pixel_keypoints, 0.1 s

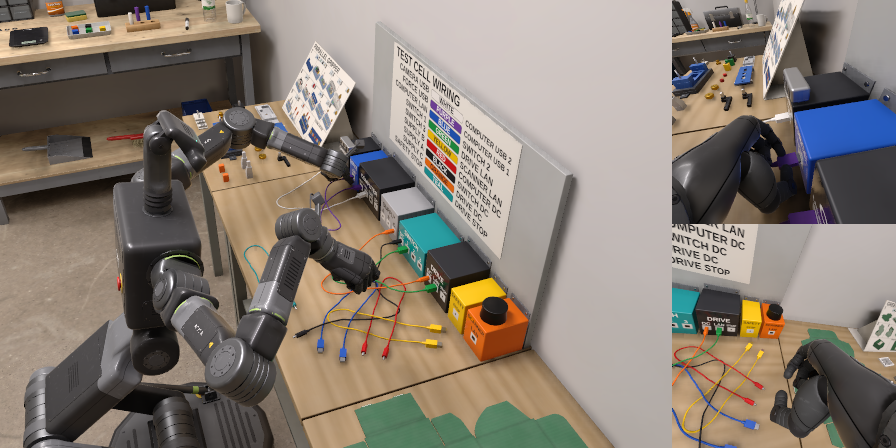R 41 128 1413, 5 63 78, 99 10 -14, 8, tips 18 30 107, 18 64 108, 7 43 74, -10 41 66, -22 39 60. L 38 -148 2135, 43 51 74, 49 56 -67, 5, tips 18 -32 107, 18 -59 108, 7 -45 63, -10 -43 56, -22 -42 51. Base. Camera 1183, 0 -81 -59

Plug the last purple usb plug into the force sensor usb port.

R516537500511585500524587500t500500500i500500500m500500500r500500500l500500499 L495400500513436498508428502t500502500i500499500m500500500r500500500l500500500 B500500500
